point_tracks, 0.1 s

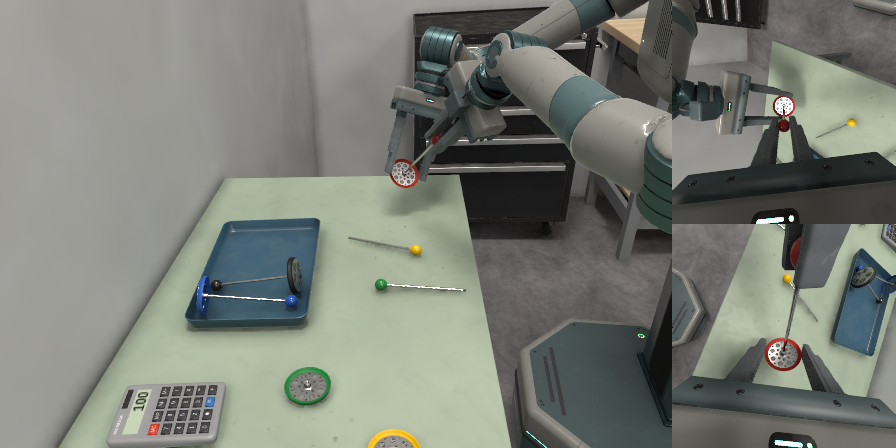R 149 -112 1144, -24 94 23, -95 -18 -24, 66. L 189 -157 1020, -29 33 90, 29 93 -24, 20. Camera 609, -7 -85 -52
0: (420.9, 114.2, 1.116)
1: (423.8, 174.4, 1.154)
2: (386.4, 165.9, 1.133)
10: (467.0, 107.0, 0.913)
11: (438.2, 149.4, 1.016)
12: (431.1, 130.7, 1.025)

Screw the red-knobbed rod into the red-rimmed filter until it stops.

0: (420.1, 114.0, 1.115)
1: (422.0, 173.5, 1.153)
2: (388.7, 166.8, 1.135)
10: (467.1, 107.5, 0.912)
11: (433.3, 144.3, 1.016)
12: (436.0, 136.0, 1.024)
